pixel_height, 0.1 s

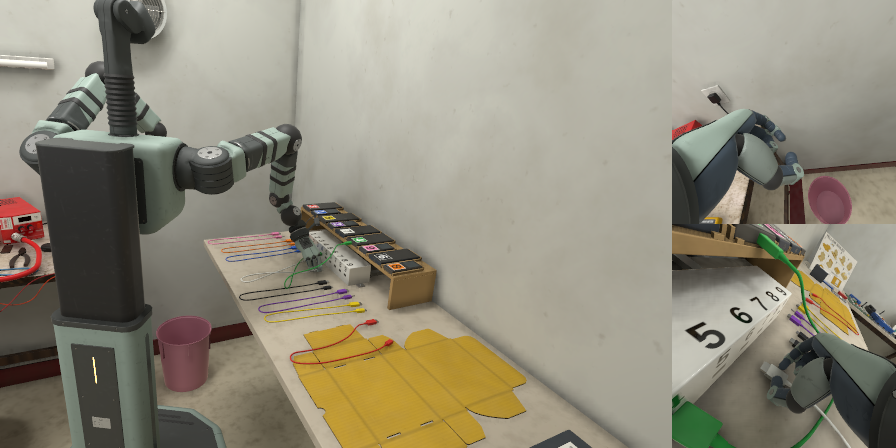R -15 637 1328, 27 96 8, 43 -4 -90, 6, tips 13 25 93, 15 48 93, 6 38 53, -8 36 47. L -608 446 1642, 31 87 39, 78 0 -63, 11, tips 15 -23 90, 14 -56 91, 6 -36 62, -8 -34 55. Base. Camera 647, 3 33 94, 100 -8 0

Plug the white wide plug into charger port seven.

R316269010500500500501t500499500i500501500m500500500r500500500 L168178201500500500501t500501500i500501500m500500500r500500500 B500500500
